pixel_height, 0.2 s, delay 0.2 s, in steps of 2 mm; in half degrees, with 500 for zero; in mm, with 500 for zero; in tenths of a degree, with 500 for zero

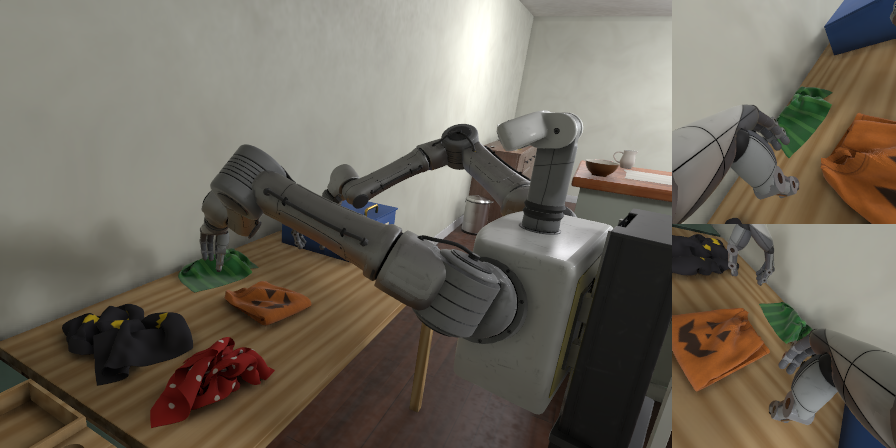R -41 493 1306, 9 100 -2, -96 9 26, 51, tips 13 17 134, 25 84 135, 7 84 135, -11 85 131. L -299 510 1170, -4 100 6, 44 7 -90, 51, tips 13 -17 134, 25 -84 135, 6 -84 135, -12 -85 132. Base. Camera 1426, 2 31 95, 100 -7 0

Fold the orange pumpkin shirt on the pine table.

R310244466500500500501t500500500m500501500r500500500 L217264464491505495500t500501500i500499500m500500500 B500500500
